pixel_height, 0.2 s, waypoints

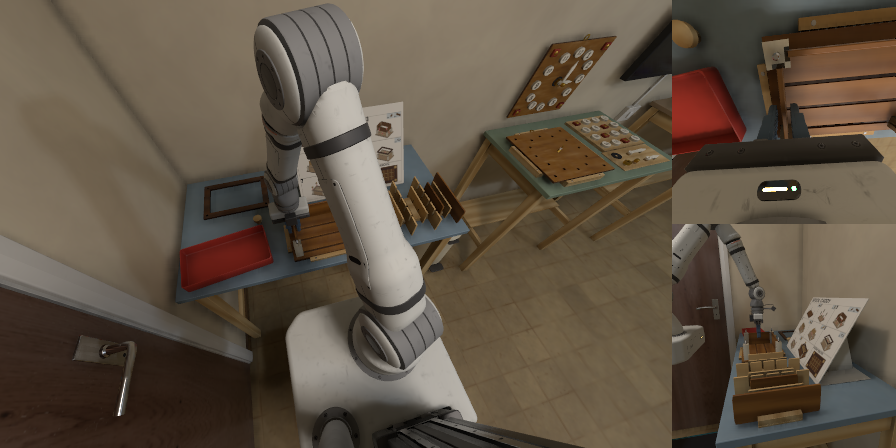R -138 671 441, 0 100 -1, 97 0 25, 17. Base. Camera 738, 0 83 56, 100 0 0

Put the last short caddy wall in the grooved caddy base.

R292223091
